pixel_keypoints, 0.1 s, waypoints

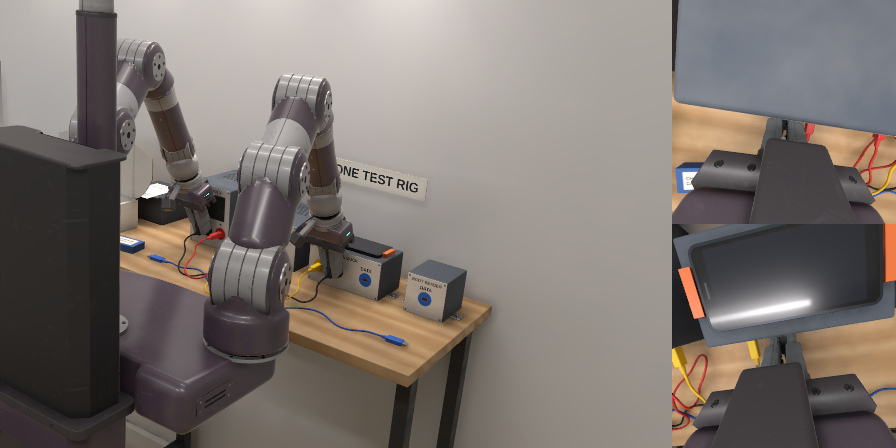R -7 97 1640, 9 82 57, 84 24 -48, 11. L -316 7 1812, 13 78 62, 84 25 -48, 11. Base. Camera 657, 9 -94 -31

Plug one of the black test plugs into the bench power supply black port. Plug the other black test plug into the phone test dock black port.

R490499498488563500503571498 L353442499372506498360501500 B499500500
